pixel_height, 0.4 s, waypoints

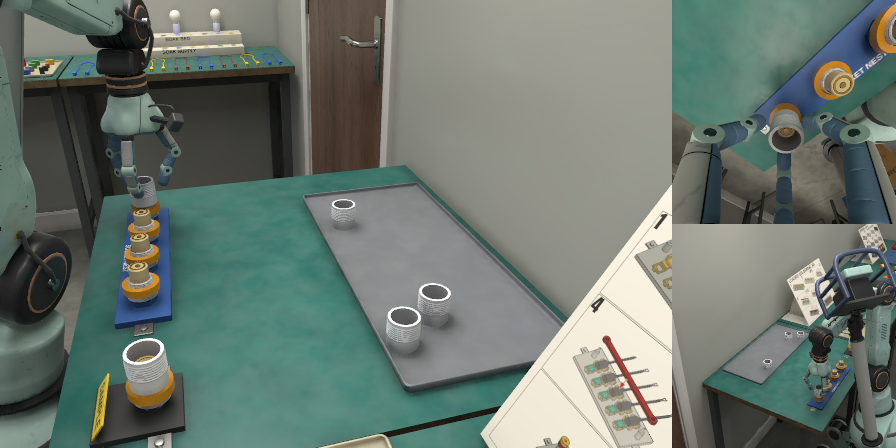R -321 363 849, -1 100 -1, -84 -1 -54, 48, tips 0 -32 147, 28 16 147, -28 16 147. Base. Camera 444, 0 46 89, 100 0 0

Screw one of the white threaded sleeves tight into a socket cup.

R142181081500487500500t500500500i500500500m500500500 B500500500
